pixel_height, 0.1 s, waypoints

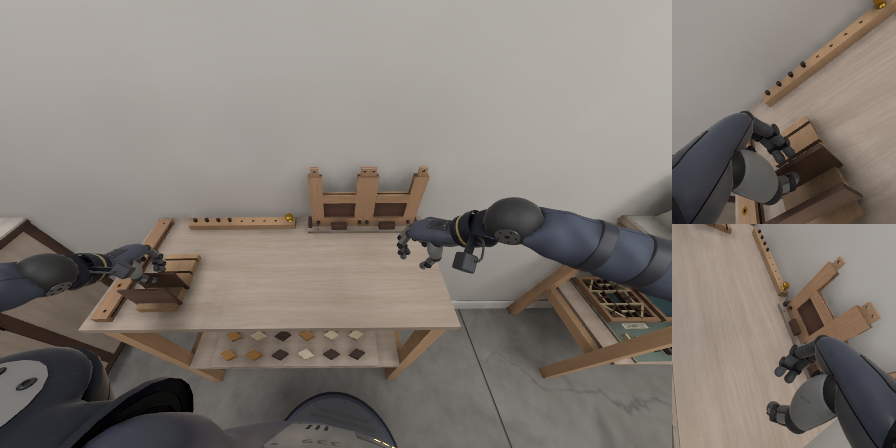R 186 446 304, 0 100 1, -71 0 70, 31, tips 15 24 124, 24 70 125, 6 70 125, -10 40 66, -21 39 59. L -480 529 313, 1 100 5, 3 5 -100, 17, tips 15 -31 124, 23 -63 125, 6 -63 125, -10 -40 66, -22 -39 59. Base. Head 12 47. Camera 617, 0 73 68, 100 0 0

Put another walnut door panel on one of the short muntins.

R414257172500501500499t500500500m500500500r500500499l501500499 L157274078500500500501t500500500i500500500m500500500r500500500l500500500 B500500500 E501500
